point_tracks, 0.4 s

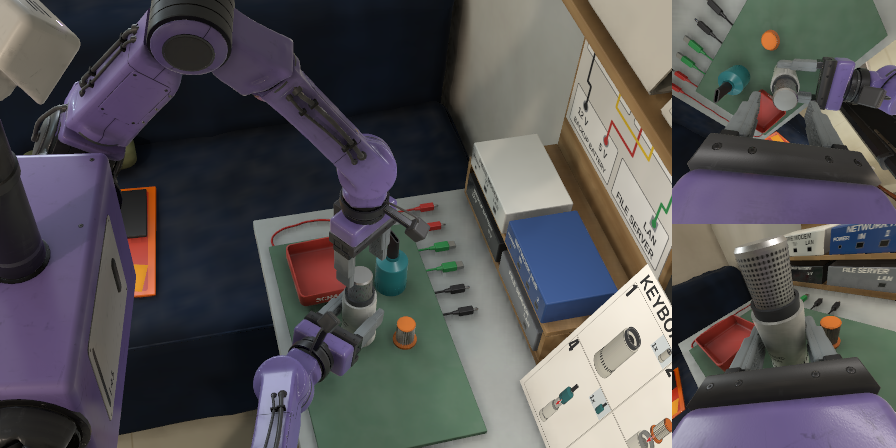R 38 138 1533, 55 -48 69, 83 43 -36, 55. L 39 60 1445, -1 66 75, -68 54 -49, 63. Camera 1314, 1 -66 -75
0: (316.9, 351.4, 1.451)
1: (339.4, 298.2, 1.547)
2: (378.3, 319.5, 1.520)
10: (363.0, 209.1, 1.355)
11: (342.0, 278.0, 1.424)
12: (378.8, 247.1, 1.465)

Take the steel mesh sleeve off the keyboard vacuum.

0: (317.0, 351.3, 1.451)
1: (342.1, 299.5, 1.545)
2: (375.9, 318.0, 1.522)
10: (362.4, 212.5, 1.358)
11: (341.4, 281.2, 1.427)
12: (378.1, 250.4, 1.468)
